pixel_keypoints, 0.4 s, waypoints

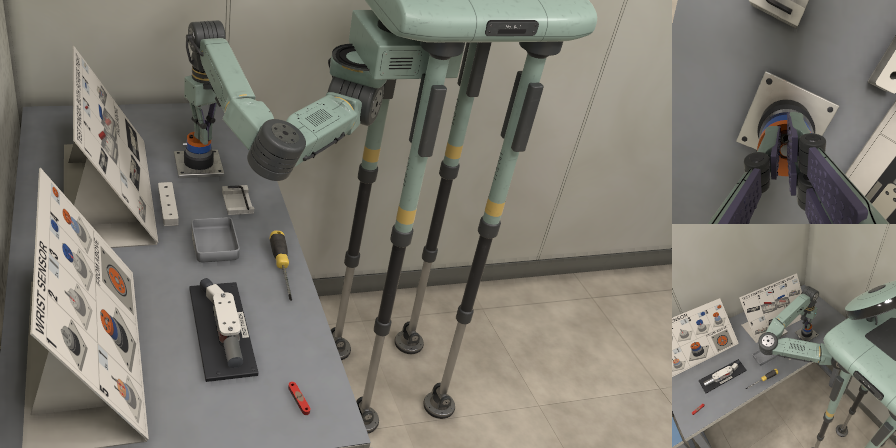R -313 -215 1893, -12 80 59, -77 30 -57, 6. Base. Camera 1075, 11 -80 -59

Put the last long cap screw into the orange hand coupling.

R370290497375356499361362494 B500500500
